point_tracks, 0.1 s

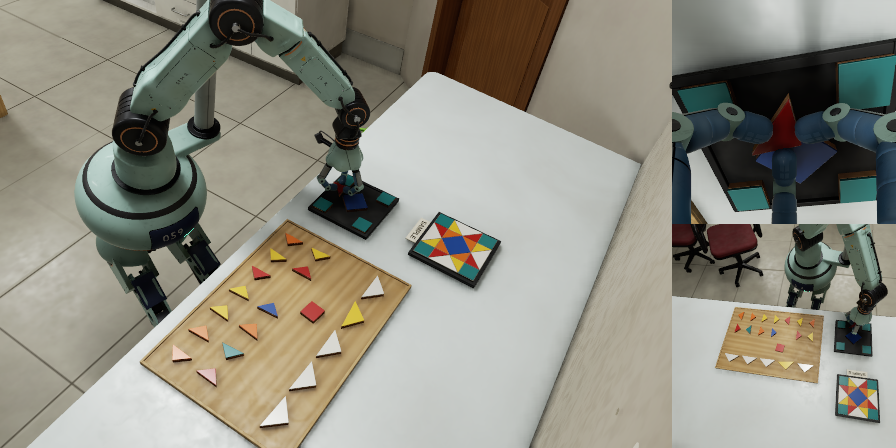R 12 -93 1475, -9 70 71, 95 -16 28, 18, tips 0 -17 132, 15 9 132, -15 9 132. Base. Camera 1036, 8 -69 -72
0: (344.4, 151.6, 1.390)
1: (332.7, 188.7, 1.470)
2: (346.5, 186.6, 1.481)
3: (0.000, -0.017, 0.132)
4: (0.015, 0.009, 0.132)
5: (-0.015, 0.009, 0.132)
base: (0.000, 0.000, 0.000)

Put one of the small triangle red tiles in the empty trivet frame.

0: (347.6, 147.8, 1.413)
1: (338.7, 183.9, 1.496)
2: (347.3, 183.0, 1.501)
3: (0.000, -0.012, 0.128)
4: (0.008, 0.004, 0.127)
5: (-0.007, 0.004, 0.127)
